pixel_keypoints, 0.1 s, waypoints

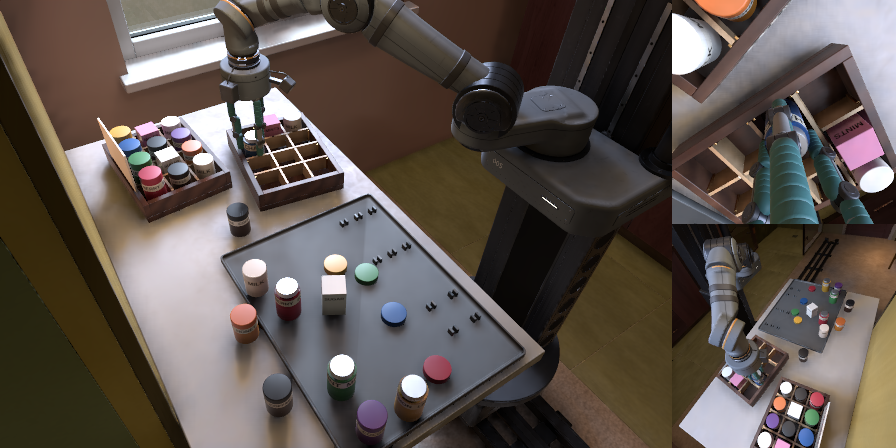R -188 -186 1175, -2 70 71, -55 -60 58, 44. Camera 779, 2 -70 -72

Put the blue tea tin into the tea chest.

R412309499425390498410365502
